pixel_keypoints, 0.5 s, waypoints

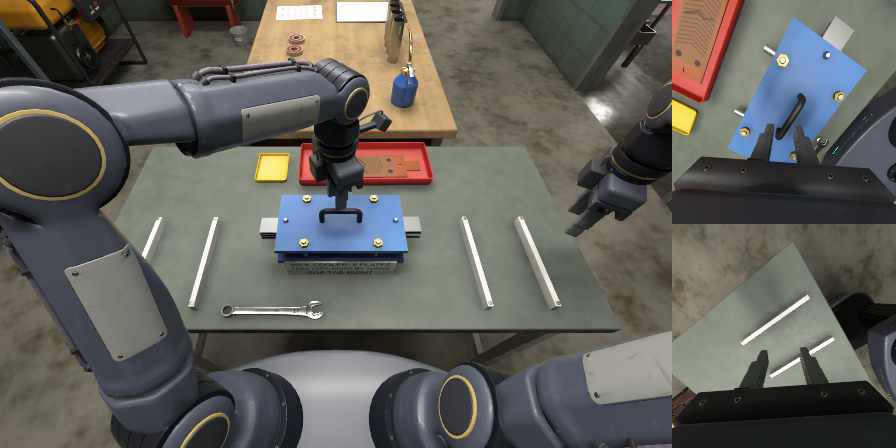R 429 -10 539, 0 57 82, -50 71 -50, 45. L 1 -52 594, 0 57 82, 43 74 -52, 28. Base. Head 0 55. Camera 1453, 0 -57 -82

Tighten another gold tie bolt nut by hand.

L535418450541487477516484441 B500500500
